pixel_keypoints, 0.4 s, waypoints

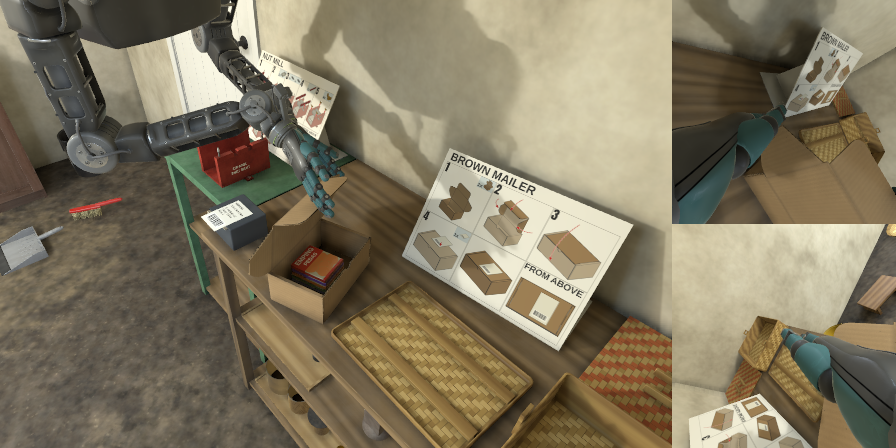R 20 -116 937, 97 18 15, -10 90 -41, 30, tips 55 104 74, 27 143 97, 5 153 102, -16 143 99. L -69 -133 1127, 2 83 -55, -84 -29 -46, 29, tips 55 -103 74, 26 -141 100, 5 -154 102, -17 -145 98. Base. Camera 832, 0 -77 -64

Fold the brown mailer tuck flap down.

R462435507519438514515471526i500500500m500500500r487503495 L472367500462413499481425502t501500500i501498497m500500500r500500500 B500500500
